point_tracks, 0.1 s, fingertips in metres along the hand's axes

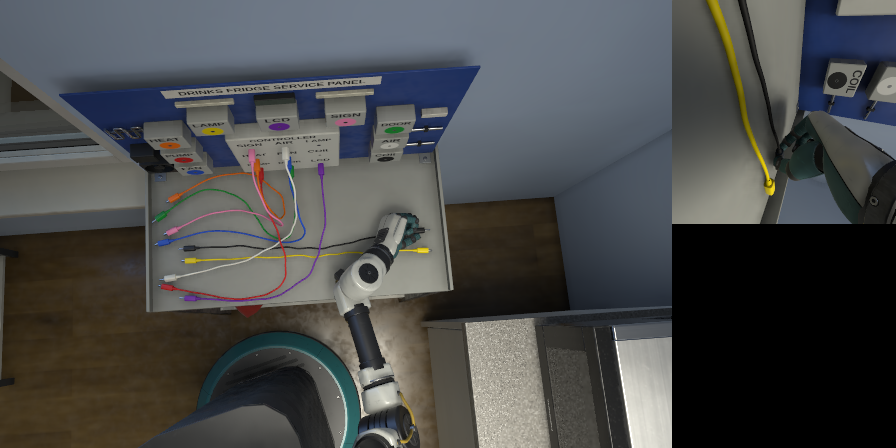R 184 18 1275, 78 1 62, -12 -98 17, 2, tips 15 35 125, 15 61 127, 6 44 74, -10 40 66, -21 39 60. Base. Camera 1270, 0 -18 -98
0: (375.6, 230.6, 1.200)
1: (414.1, 235.3, 1.273)
2: (412.7, 226.0, 1.277)
3 thumb: (0.015, 0.035, 0.125)
4 index: (0.015, 0.061, 0.127)
5 middle: (0.006, 0.044, 0.074)
6 ring: (-0.010, 0.040, 0.066)
7 little: (-0.021, 0.039, 0.060)
base: (0.000, 0.000, 0.000)

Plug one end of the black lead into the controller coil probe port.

0: (376.0, 231.2, 1.192)
1: (414.2, 234.5, 1.266)
2: (412.7, 226.1, 1.269)
3 thumb: (0.016, 0.040, 0.123)
4 index: (0.017, 0.052, 0.124)
6 ring: (-0.010, 0.041, 0.065)
7 little: (-0.021, 0.039, 0.059)
